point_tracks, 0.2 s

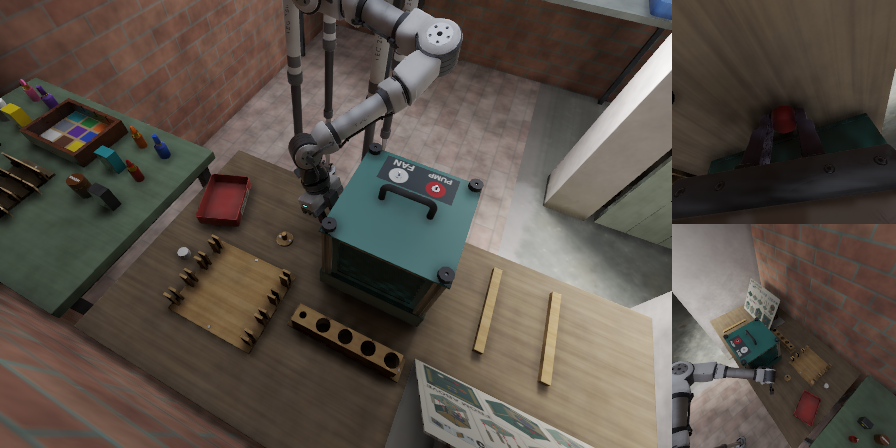R -12 -5 875, 25 70 67, 62 -65 44, 27. Base. Camera 748, 3 -54 -84
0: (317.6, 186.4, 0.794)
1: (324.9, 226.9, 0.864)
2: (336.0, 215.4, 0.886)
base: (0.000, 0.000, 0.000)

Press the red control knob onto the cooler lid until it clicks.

0: (317.6, 186.3, 0.794)
1: (326.5, 225.3, 0.867)
2: (334.5, 216.9, 0.883)
